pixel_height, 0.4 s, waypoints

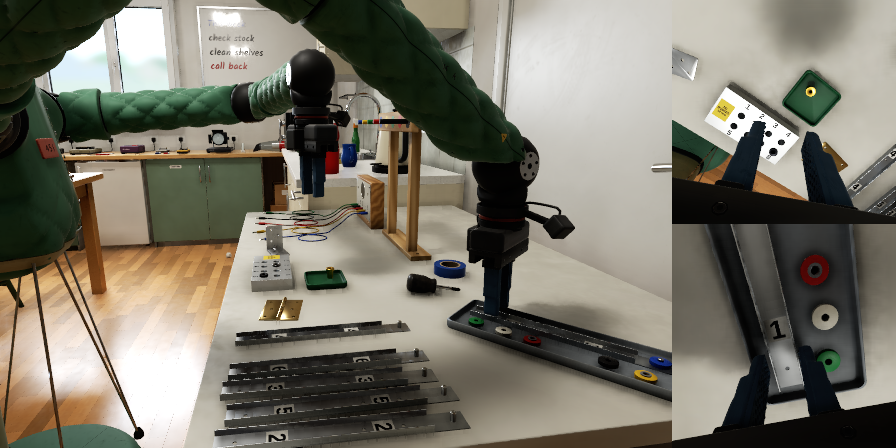R 242 264 593, 2 100 -2, -66 0 -75, 27. L -46 120 801, 0 100 0, 54 0 -84, 34. Camera 294, 0 23 97, 100 1 0

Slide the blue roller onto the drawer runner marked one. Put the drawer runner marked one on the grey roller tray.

R498259098500500500533 L311188174
